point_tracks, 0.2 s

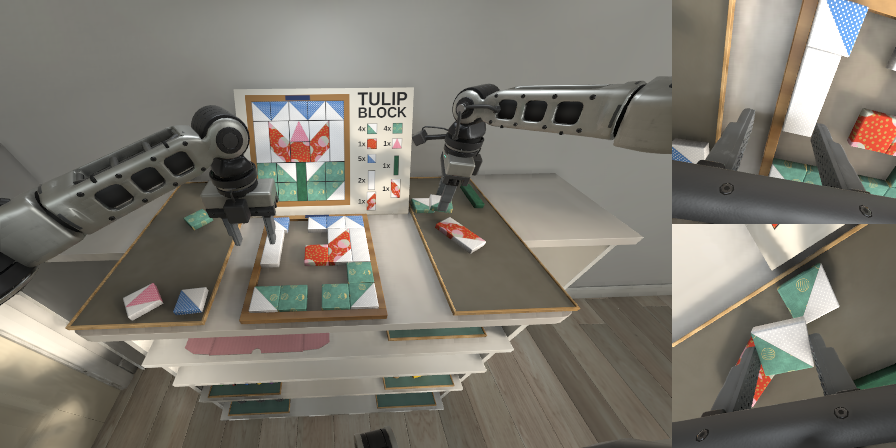R 254 -61 574, 1 74 68, 26 -65 71, 48. L -160 27 476, 0 74 68, 100 -4 4, 56. Base. Head -11 42. Camera 410, 0 -74 -67
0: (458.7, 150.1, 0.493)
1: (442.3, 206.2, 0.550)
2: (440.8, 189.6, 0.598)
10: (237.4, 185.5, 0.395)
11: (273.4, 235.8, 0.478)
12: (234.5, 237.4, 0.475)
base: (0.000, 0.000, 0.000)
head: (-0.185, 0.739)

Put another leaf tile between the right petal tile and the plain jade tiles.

0: (439.1, 157.7, 0.464)
1: (424.6, 214.5, 0.525)
2: (422.9, 199.3, 0.565)
10: (219.5, 190.9, 0.378)
11: (260.0, 242.4, 0.460)
12: (219.4, 244.6, 0.456)
head: (-0.183, 0.739)
